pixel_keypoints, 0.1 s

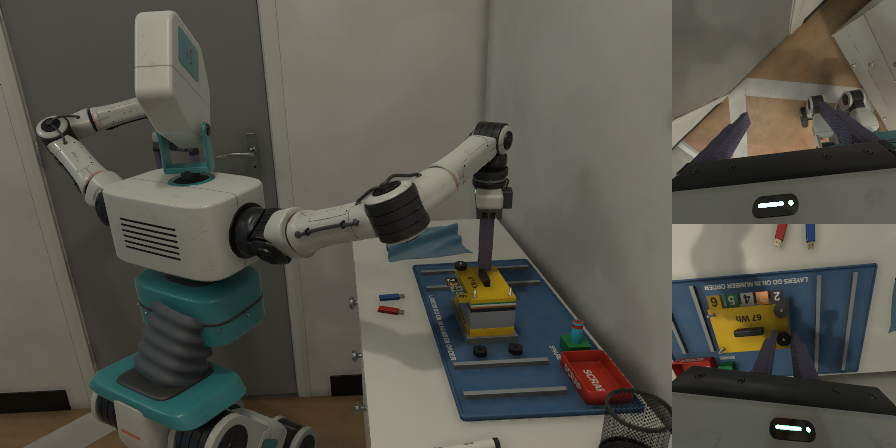R 309 77 1108, 5 93 37, 21 -37 90, 25. L -461 -110 1593, 6 93 37, 85 14 -50, 128. Base. Camera 610, -6 -93 -37

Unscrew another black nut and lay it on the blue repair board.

R649473500654563493640545506 L339385500 B500500500
